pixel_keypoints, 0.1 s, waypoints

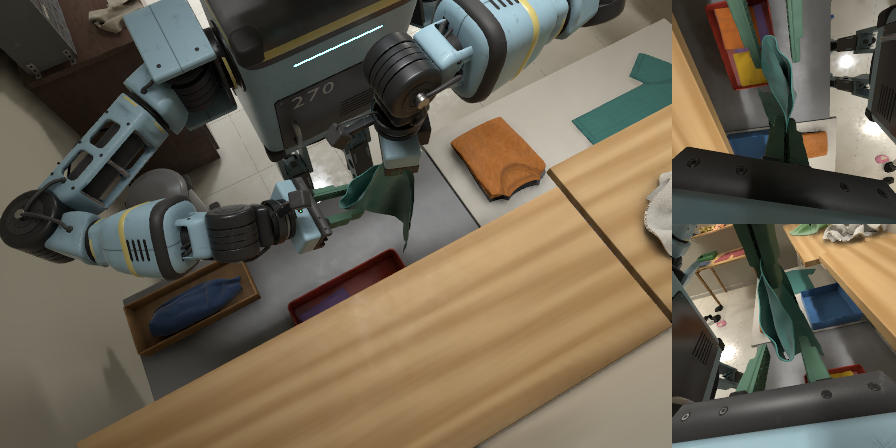R 22 -37 706, 82 -24 52, 46 81 -35, 39. L 91 -93 665, 8 37 93, -10 -92 37, 3. Base. Camera 1045, -6 -37 -93

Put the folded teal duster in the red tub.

R450490500506450497518483503 L559346500554401501557424498 B500500500
